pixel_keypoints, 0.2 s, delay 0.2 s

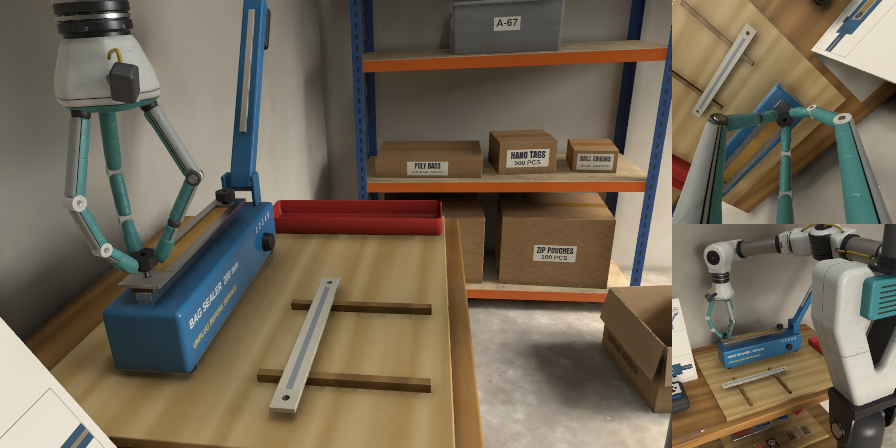R -190 29 530, 6 93 37, -100 6 0, 19, tips 0 -16 197, 17 6 199, -10 10 197. Base. Camera 349, -6 -93 -36

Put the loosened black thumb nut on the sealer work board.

R280349492328530492284533493t501524492i464482482m522478488 B500500500
